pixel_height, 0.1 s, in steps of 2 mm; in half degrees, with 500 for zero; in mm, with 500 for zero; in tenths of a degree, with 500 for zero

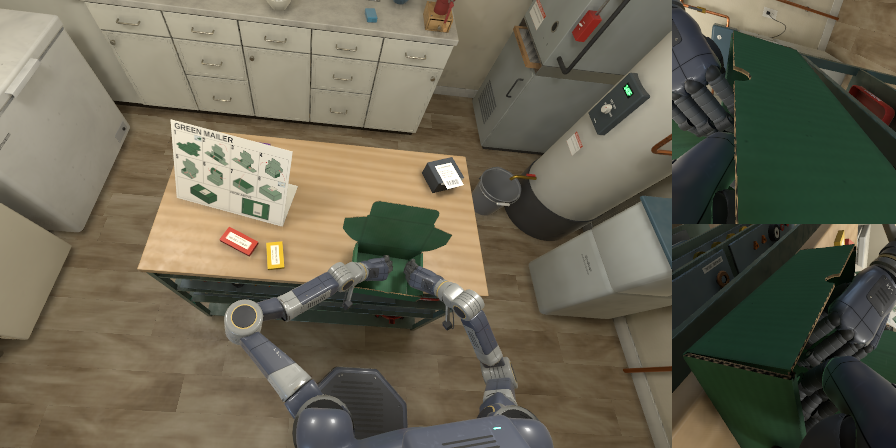R 379 1039 354, 19 69 70, -98 11 16, 16, tips 11 32 121, 21 64 123, 4 62 122, -12 69 122, -28 71 109. L 239 1075 379, 16 80 58, -99 10 14, 35, tips 13 -21 124, 21 -70 125, 4 -71 125, -12 -72 121, -28 -73 109. Base. Camera 1972, 8 89 45, 100 -9 0

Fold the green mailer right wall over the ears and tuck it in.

R415271460497498495485t507526490i500492497m500500500r500500500l500500500 L374267442497500499501t516499500i500498500m500500500r500501500l500500500 B500500500
